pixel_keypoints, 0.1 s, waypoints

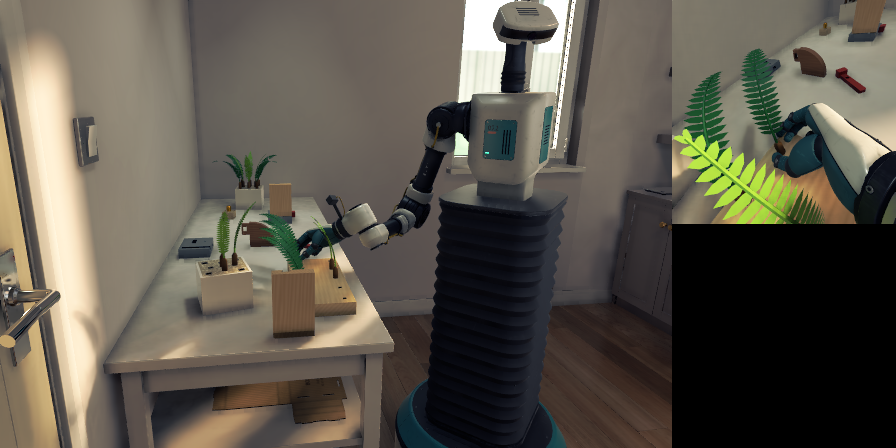R -113 95 1377, -65 73 -21, -49 -19 85, 25, tips 15 27 124, 24 67 125, 6 67 125, -10 40 66, -22 39 60. Base. Camera 1269, 1 -97 -26

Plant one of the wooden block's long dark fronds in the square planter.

R488503499465550496458544502t500500500i500500500m500500500r500500500l501501499 B500500500
